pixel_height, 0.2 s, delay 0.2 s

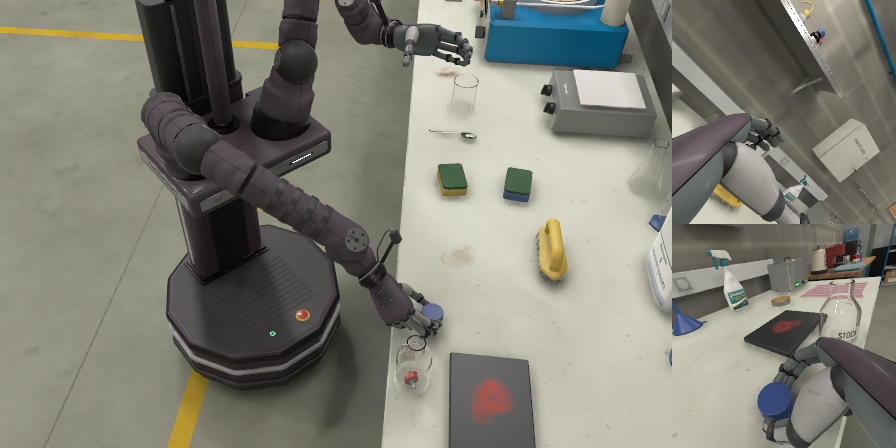R 195 1190 898, 69 71 14, 20 0 -98, 41, tips 15 11 140, 24 67 141, 7 67 140, -9 33 63, -22 33 57. L 208 783 1277, 20 -3 -98, -98 9 -20, 114, tips 15 24 137, 21 -109 141, 4 -109 141, -13 -110 136, -28 -111 118. Camera 1209, -1 71 70, 100 1 0

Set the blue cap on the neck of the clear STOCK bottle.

R429313025500500500485t502515498i498492498m499494498r500501497l500501496 L437058428502502499496t500496502i500505500m500505500r500505500l500504502
